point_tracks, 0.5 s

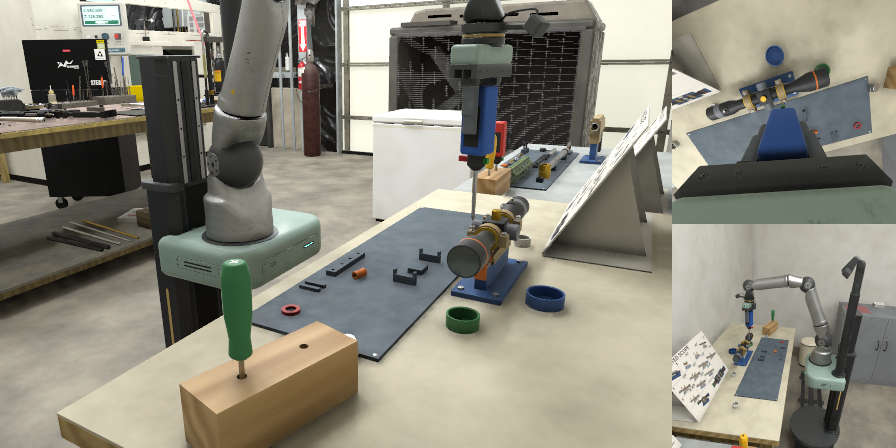R 227 -158 855, 2 96 29, -69 22 -69, 42. Base. Camera 378, -2 -96 -30
0: (482.0, 44.6, 0.821)
1: (486.8, 122.1, 0.877)
2: (467.1, 125.8, 0.834)
base: (0.000, 0.000, 0.000)

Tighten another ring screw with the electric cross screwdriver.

0: (481.4, 46.1, 0.821)
1: (479.9, 124.7, 0.864)
2: (473.1, 126.0, 0.849)
